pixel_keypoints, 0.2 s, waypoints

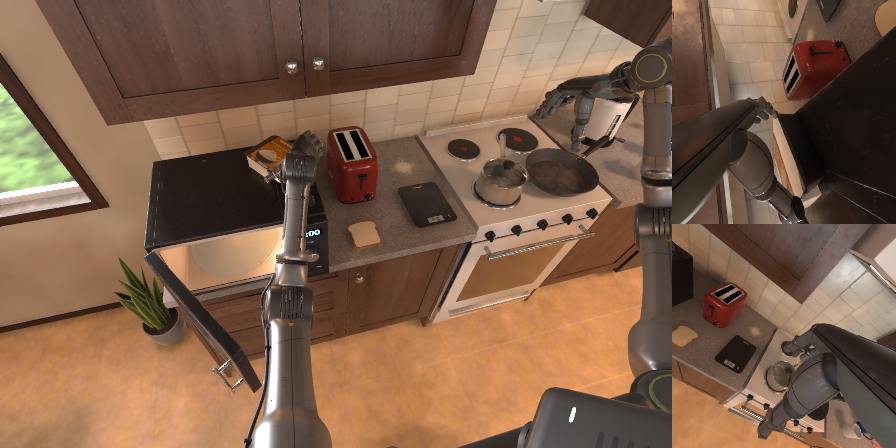R 537 -230 863, 0 64 77, -25 -74 62, 114, tips 18 -13 147, 25 124 148, 5 125 149, -15 125 145, -33 123 122. L -143 -183 1081, -63 -2 78, -65 56 -51, 114, tips 18 40 128, 25 -151 128, 5 -152 129, -15 -153 125, -35 -145 104. Camera 1952, 0 -64 -77

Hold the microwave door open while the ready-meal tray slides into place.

R745287500 L469396514431420513463389512t501501499i500500500m500500499r500500500l499497497
